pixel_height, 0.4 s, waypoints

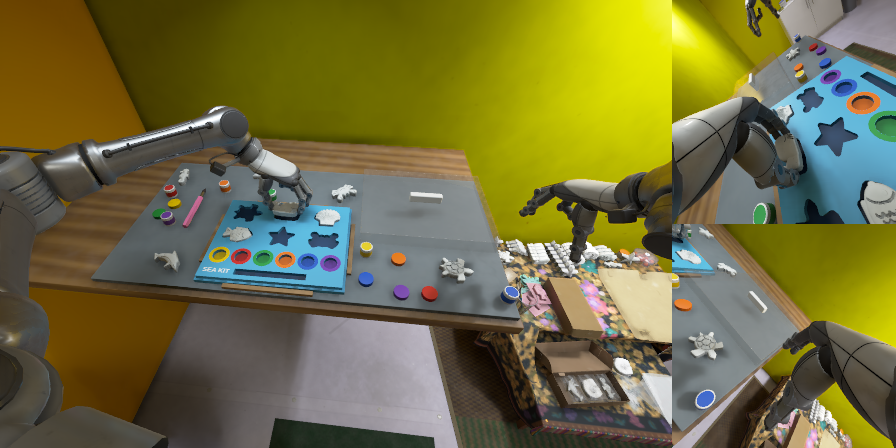R 413 435 408, 0 100 3, -23 -2 97, 104, tips 9 -10 133, 26 112 135, 6 113 135, -11 43 71. L -121 513 566, 2 100 0, -100 2 2, 56, tips 13 -14 134, 26 -84 136, 7 -87 135, -11 -47 60. Base. Head 15 46. Camera 573, 0 71 70, 100 0 0

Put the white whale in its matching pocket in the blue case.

R548231139501499500500t500500500i499500500m500500500r500500500 L286208053500500500486t501488499i499506499m500505499r500501500 B500500500
